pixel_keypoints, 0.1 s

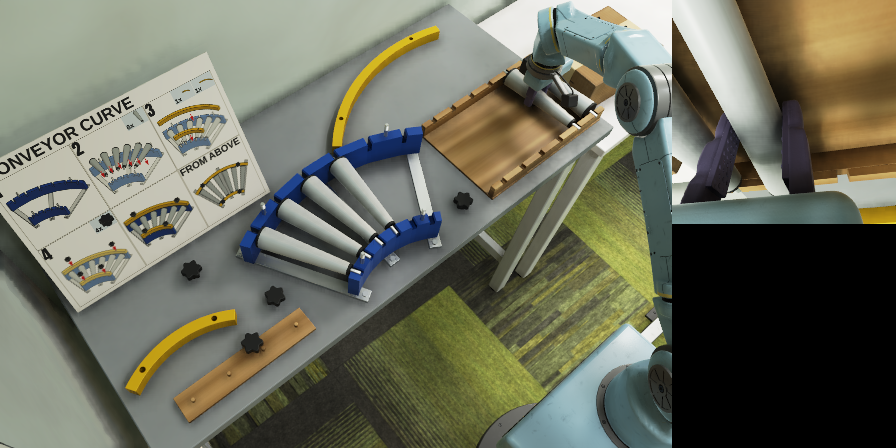R 422 -270 1290, 0 52 86, -78 53 -32, 33. Base. Camera 993, 0 -52 -86

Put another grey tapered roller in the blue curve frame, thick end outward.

R710246492696306489690313497 B500500500
